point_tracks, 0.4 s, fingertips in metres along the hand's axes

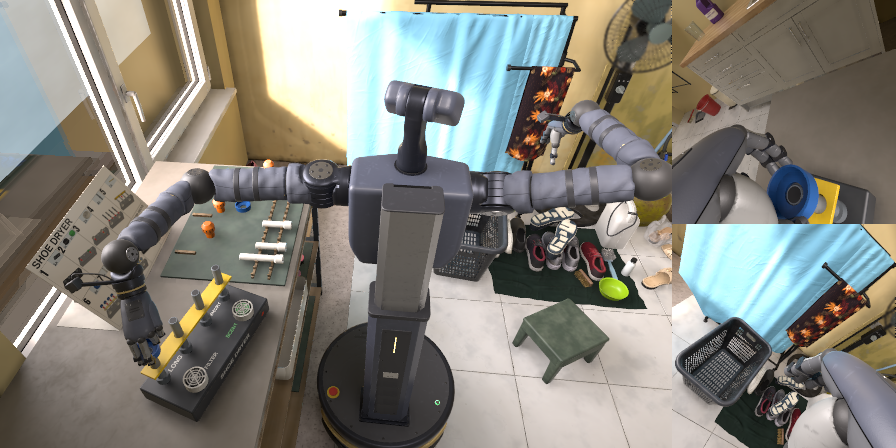R 681 -236 1452, 1 72 70, 11 -69 71, 96, tips 15 -12 123, 21 106 124, 4 106 125, -13 107 122, -28 104 102. L -429 280 1025, 2 72 69, -38 -64 67, 48, tips 16 -16 124, 24 -79 125, 6 -78 125, -10 -43 56, -22 -42 51. Base. Camera 1113, -1 -72 -70
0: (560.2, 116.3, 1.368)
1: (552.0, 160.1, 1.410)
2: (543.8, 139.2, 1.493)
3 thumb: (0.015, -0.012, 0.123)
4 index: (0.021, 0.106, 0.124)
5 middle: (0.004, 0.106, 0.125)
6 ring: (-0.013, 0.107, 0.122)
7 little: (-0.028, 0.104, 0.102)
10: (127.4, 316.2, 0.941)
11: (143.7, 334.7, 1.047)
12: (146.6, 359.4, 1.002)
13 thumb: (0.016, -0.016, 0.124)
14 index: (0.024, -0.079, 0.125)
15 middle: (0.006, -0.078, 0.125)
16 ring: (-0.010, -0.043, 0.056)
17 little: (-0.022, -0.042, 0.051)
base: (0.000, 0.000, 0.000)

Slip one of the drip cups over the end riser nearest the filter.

0: (560.2, 116.4, 1.368)
1: (552.0, 160.1, 1.411)
2: (543.8, 139.2, 1.493)
10: (128.1, 317.2, 0.945)
11: (144.6, 338.1, 1.047)
12: (146.9, 357.4, 1.011)
13 thumb: (0.017, -0.037, 0.120)
14 index: (0.023, -0.070, 0.124)
15 middle: (0.006, -0.067, 0.123)
16 ring: (-0.010, -0.044, 0.056)
17 little: (-0.021, -0.041, 0.051)
